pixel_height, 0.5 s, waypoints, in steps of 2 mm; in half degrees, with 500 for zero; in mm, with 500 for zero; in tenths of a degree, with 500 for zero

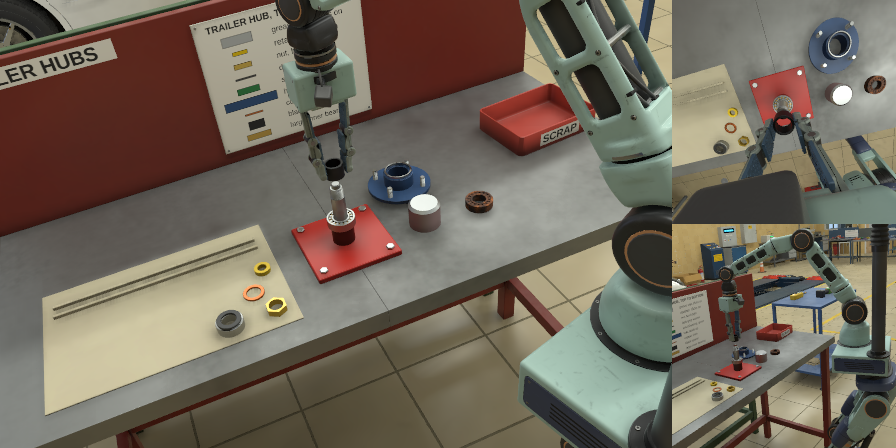R -82 585 897, 0 100 1, 93 0 37, 33. Base. Camera 1619, -8 62 78, 99 13 0

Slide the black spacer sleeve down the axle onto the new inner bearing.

R334179499500500501467 B500500500
